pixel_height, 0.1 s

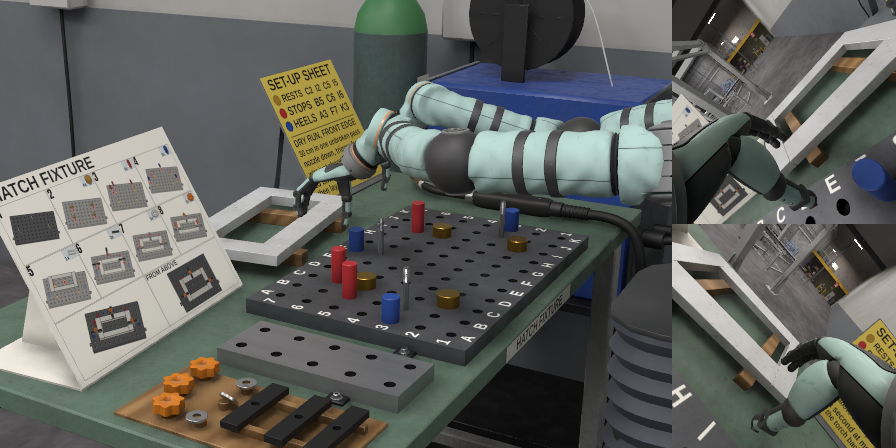R 57 543 1902, -14 99 5, -92 -15 36, 68, tips 13 -1 104, 18 80 105, 4 80 105. L -21 547 1693, -14 99 6, 92 15 -36, 68, tips 12 1 105, 18 -79 106, 3 -79 105. Base. Camera 623, 0 32 95, 100 0 0

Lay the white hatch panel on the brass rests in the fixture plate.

R363189061500500500499t500500500i500500500m500500500 L320223060500500500499t500500500i500500500m500500500 B500500500
